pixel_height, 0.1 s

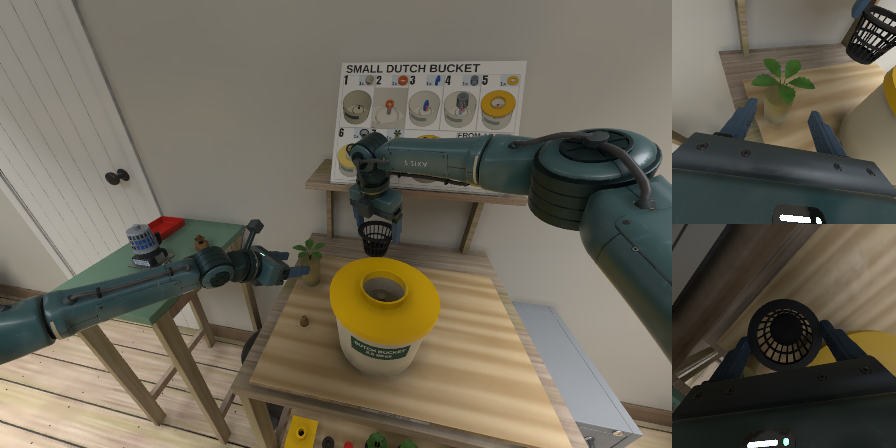R 103 322 516, 18 96 21, 73 1 -68, 96. L -106 403 486, 58 49 65, 74 1 -67, 72. Base. Camera 529, 0 51 86, 100 0 0

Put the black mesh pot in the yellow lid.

R379220249499502500498 L293262126 B500500500
